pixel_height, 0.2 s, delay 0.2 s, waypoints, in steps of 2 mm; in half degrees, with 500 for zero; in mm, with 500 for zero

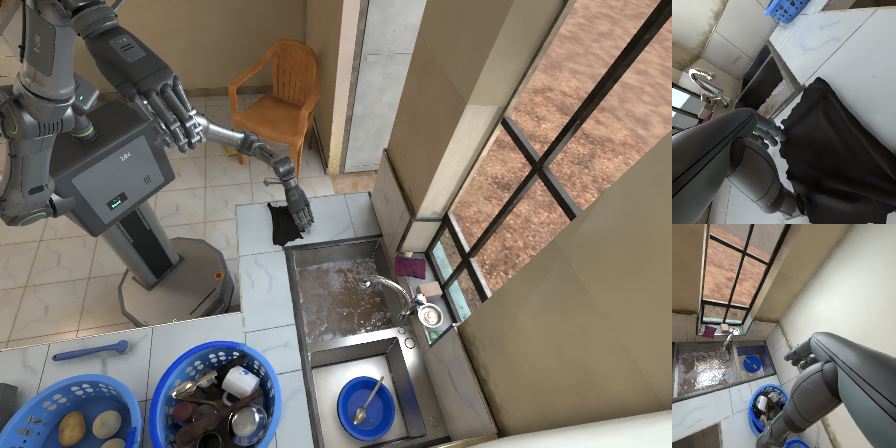R -274 445 532, 0 100 0, 84 0 -55, 114, tips 18 -13 147, 25 124 148, 5 125 149, -15 125 145, -33 123 122. L -59 1285 944, 25 97 6, -30 2 95, 95, tips 20 0 149, 26 -114 149, 5 -113 149, -15 -113 144, -33 -114 127. Camera 2103, 7 81 58, 100 -8 0

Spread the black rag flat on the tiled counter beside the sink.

R171121829500500500500 L312215405499500501510t500507499i498497500m500496500r500497500l500497499
